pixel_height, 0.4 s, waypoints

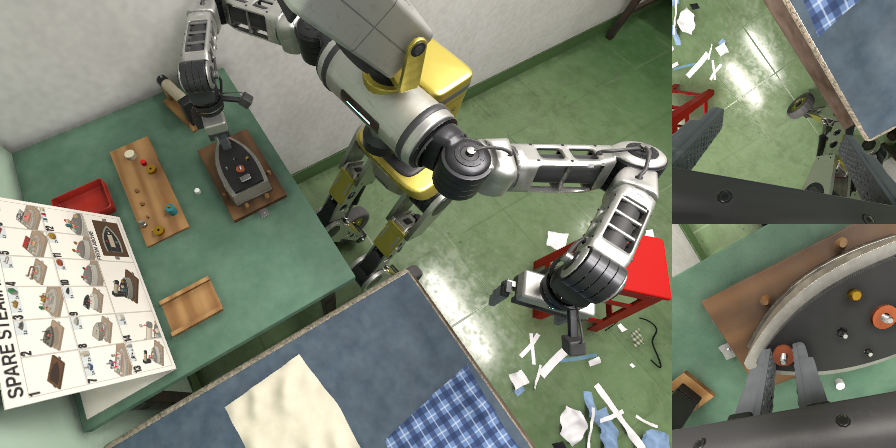R -292 771 602, 0 100 0, 32 0 -95, 18. L 347 716 162, 0 100 0, -95 0 30, 110. Base. Camera 863, -1 90 43, 100 1 0

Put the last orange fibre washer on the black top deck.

R224140092500500500512 B500500500
